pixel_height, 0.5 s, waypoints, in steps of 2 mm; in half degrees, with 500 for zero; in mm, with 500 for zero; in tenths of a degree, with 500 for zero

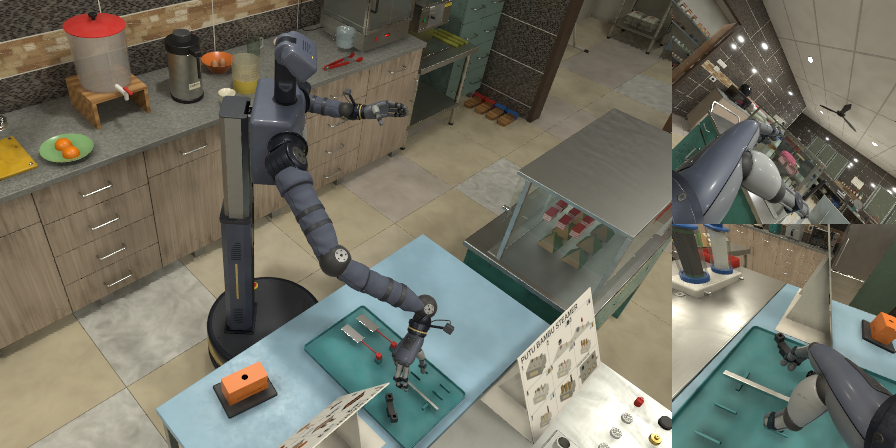R 366 1462 957, 25 93 -27, -73 0 -68, 73, tips 15 3 125, 24 91 126, 6 91 126, -10 40 66, -21 39 59. L 327 1138 1929, 51 -8 -86, -80 33 -50, 96, tips 15 12 123, 21 -106 124, 4 -106 125, -13 -107 122, -28 -104 102. Base. Camera 2308, 6 67 74, 100 -9 0

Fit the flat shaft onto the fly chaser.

R412381412500500500475t500514500i500488500m500485500r500500500l500500500 L392115585 B500500500
